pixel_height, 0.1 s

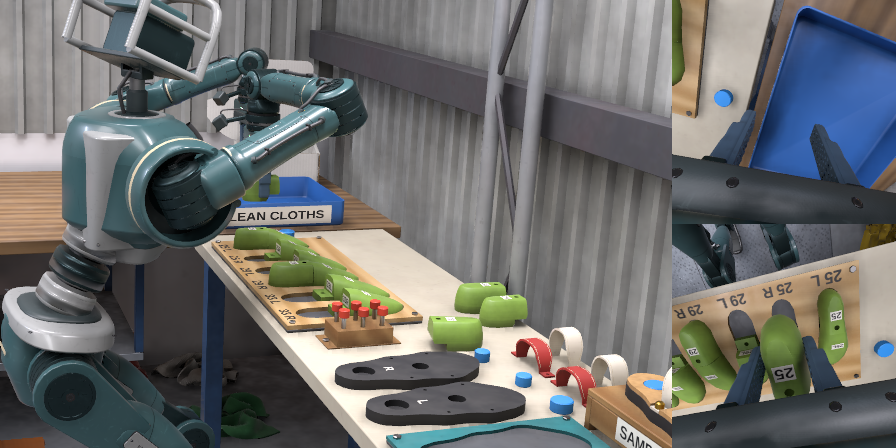R -126 474 2137, 1 100 0, -34 0 94, 41. L -169 463 2441, 1 100 0, -43 0 90, 60. Base. Camera 633, 1 24 97, 100 -5 0

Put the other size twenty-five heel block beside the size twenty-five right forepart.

R259200134500500500490 L250153170
